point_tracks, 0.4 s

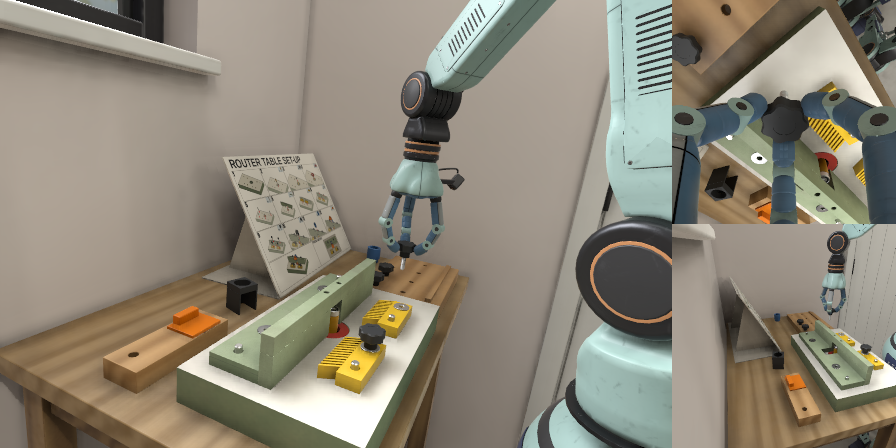R 126 35 712, -11 96 24, -6 24 -97, 30, tips 0 -22 146, 20 11 147, -21 12 146. Base. Camera 312, 10 -97 -23
0: (416.6, 176.0, 0.683)
1: (404.2, 239.0, 0.736)
2: (407.3, 247.0, 0.687)
3: (0.000, -0.022, 0.146)
4: (0.020, 0.011, 0.147)
5: (-0.021, 0.012, 0.146)
base: (0.000, 0.000, 0.000)

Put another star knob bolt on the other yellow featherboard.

0: (419.5, 186.4, 0.619)
1: (402.6, 256.1, 0.663)
2: (413.1, 263.4, 0.631)
3: (0.000, -0.010, 0.141)
4: (0.003, 0.003, 0.138)
5: (-0.004, 0.002, 0.138)
